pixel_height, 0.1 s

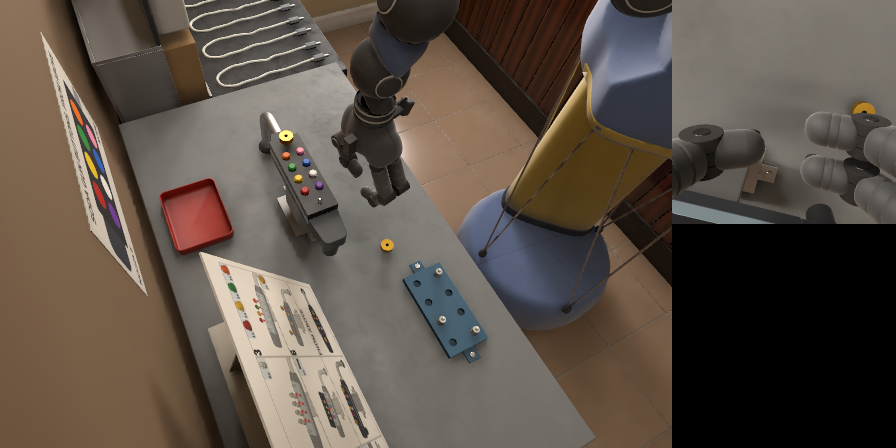R 88 649 466, 4 100 4, 62 1 -78, 23, tips 0 -24 159, 15 22 160, -15 22 161. Base. Camera 769, 5 86 50, 100 -6 0

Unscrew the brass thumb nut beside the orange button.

R348164142500554501501t500500500i500500500m500500500 B500500500
